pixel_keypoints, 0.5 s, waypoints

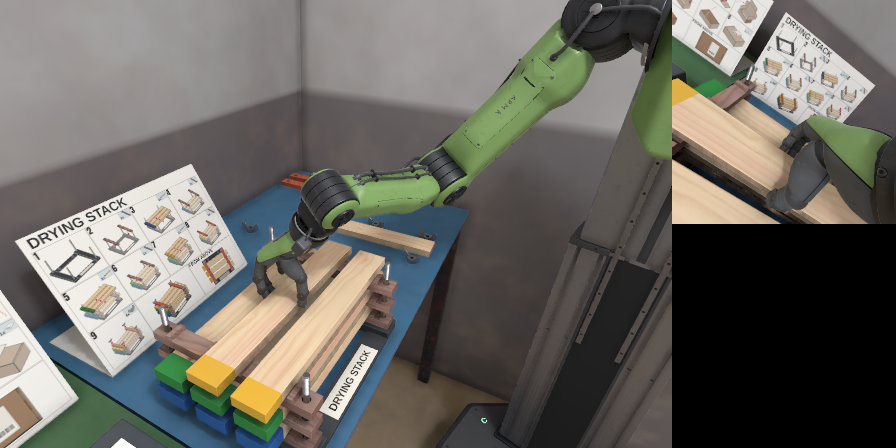R -91 127 715, 8 89 45, -87 -15 46, 53, tips 15 11 124, 24 80 126, 7 80 126, -10 43 56. Base. Camera 609, 3 -87 -50

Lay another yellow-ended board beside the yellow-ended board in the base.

R438518500469614495428597505t500493500i500509500m500509500r500498504 B500500500
